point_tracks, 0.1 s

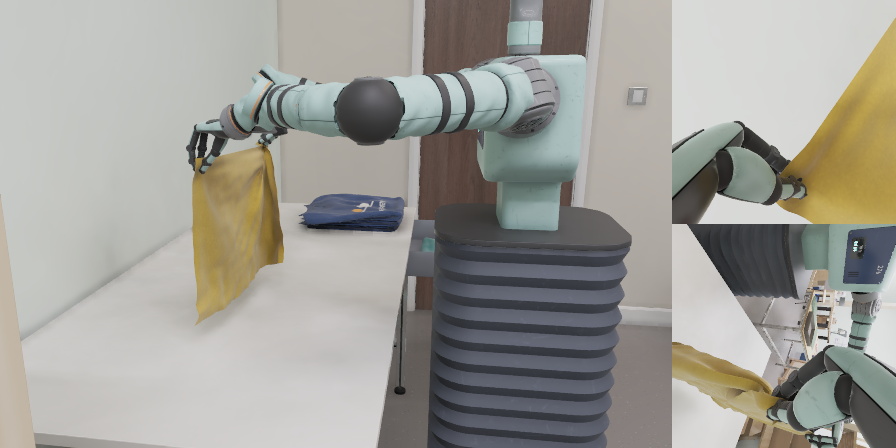R -176 -201 1528, -46 83 -31, 76 18 -62, 0, tips 11 36 104, 18 39 105, 3 38 105. L -259 -112 1184, -40 84 37, 77 53 -36, 0, tips 14 -31 106, 18 -42 106, 3 -38 105. Base. Camera 1359, 0 -97 -25
0: (286.5, 103.1, 1.565)
1: (260.3, 140.6, 1.534)
2: (265.9, 141.4, 1.522)
3: (0.011, 0.036, 0.104)
4: (0.018, 0.039, 0.105)
5: (0.003, 0.038, 0.105)
10: (219.8, 106.8, 1.140)
11: (202.3, 166.6, 1.180)
12: (195.1, 161.4, 1.188)
13: (0.014, -0.031, 0.106)
14: (0.018, -0.042, 0.106)
15: (0.003, -0.038, 0.105)
base: (0.000, 0.000, 0.000)

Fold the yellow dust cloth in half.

0: (285.4, 105.5, 1.566)
1: (257.9, 141.7, 1.531)
2: (264.1, 143.3, 1.521)
3: (0.019, 0.074, 0.077)
4: (0.013, 0.014, 0.087)
5: (0.005, 0.024, 0.095)
10: (215.6, 109.5, 1.137)
11: (197.2, 168.9, 1.178)
12: (190.0, 163.5, 1.185)
13: (0.019, -0.076, 0.077)
14: (0.013, -0.013, 0.087)
15: (0.005, -0.026, 0.096)
